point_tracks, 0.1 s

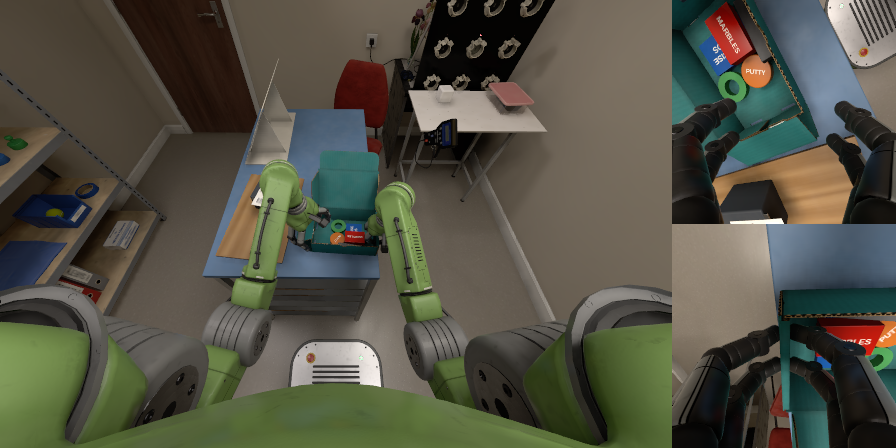R 141 44 758, 1 39 92, -100 -6 3, 3, tips 18 -8 145, 18 10 146, -18 10 145, -18 -8 146. L -72 21 699, 19 45 87, -56 78 -28, 93, tips 19 56 147, 18 -53 147, -18 -55 147, -18 54 147. Base. Head 0 57. Camera 1567, 0 -54 -84
0: (383.4, 222.1, 0.647)
1: (379.9, 236.2, 0.758)
2: (373.3, 235.8, 0.758)
3: (0.018, -0.008, 0.145)
4: (0.018, 0.010, 0.146)
5: (-0.018, 0.010, 0.145)
6: (-0.018, -0.008, 0.146)
10: (299.4, 210.5, 0.594)
11: (301.2, 244.4, 0.683)
12: (322.4, 215.9, 0.714)
13: (0.019, 0.056, 0.147)
14: (0.018, -0.053, 0.147)
15: (-0.018, -0.055, 0.147)
16: (-0.018, 0.054, 0.147)
base: (0.000, 0.000, 0.000)
head: (0.002, 0.998)

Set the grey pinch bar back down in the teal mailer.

0: (383.2, 223.2, 0.651)
1: (379.4, 237.1, 0.761)
2: (373.5, 236.8, 0.761)
3: (0.018, 0.021, 0.126)
4: (0.019, -0.035, 0.112)
5: (-0.017, -0.032, 0.112)
6: (-0.017, 0.034, 0.114)
10: (290.0, 210.0, 0.602)
11: (296.2, 241.5, 0.697)
12: (319.4, 214.0, 0.714)
13: (0.019, 0.055, 0.147)
16: (-0.018, 0.053, 0.147)
